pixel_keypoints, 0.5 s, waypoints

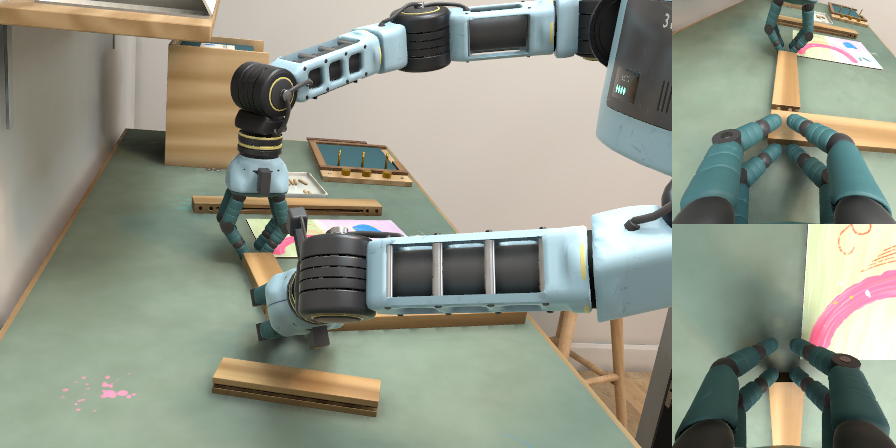R -118 31 1086, -10 94 32, 95 1 30, 11, tips 19 -14 131, 19 14 131, -19 14 131, -19 -14 131. L -51 99 865, -24 24 94, 95 -13 27, 4, tips 19 10 131, 19 -10 131, -19 -10 131, -19 10 131. Base. Camera 396, 10 -95 -31

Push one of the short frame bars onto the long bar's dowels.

R424414484405539484431539485t500500500i500500500m500500500r500500501 L474604516463626514443631514t500500500i500500501m500495502r500500501 B500500500
